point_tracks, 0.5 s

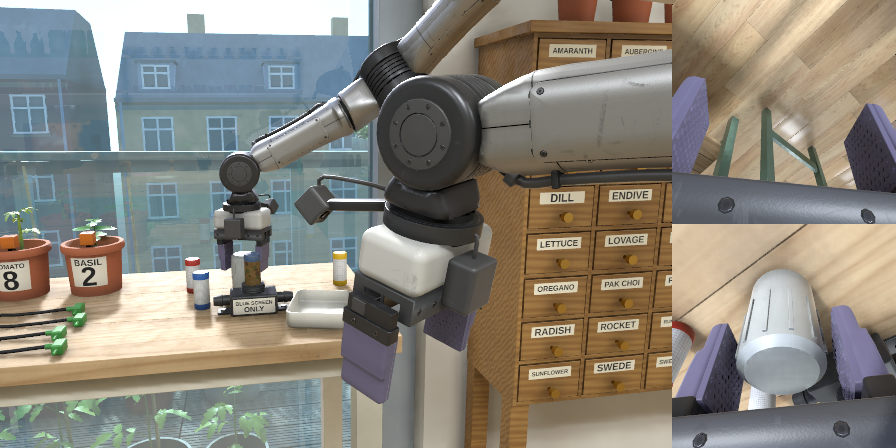R -174 74 1049, 1 98 19, 97 3 -24, 60. L 57 98 430, -10 93 35, 69 -19 70, 94. Base. Camera 331, -1 -98 -19
0: (240.7, 199.5, 1.026)
1: (224.2, 260.9, 1.059)
2: (263.3, 263.1, 1.039)
10: (434.2, 203.8, 0.388)
11: (448.5, 325.5, 0.470)
12: (360.6, 377.2, 0.390)
base: (0.000, 0.000, 0.000)

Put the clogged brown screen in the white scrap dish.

0: (255.3, 162.6, 0.962)
1: (225.8, 226.7, 0.982)
2: (268.4, 226.8, 1.018)
10: (433.7, 203.4, 0.389)
11: (448.0, 324.9, 0.471)
12: (360.2, 376.3, 0.391)
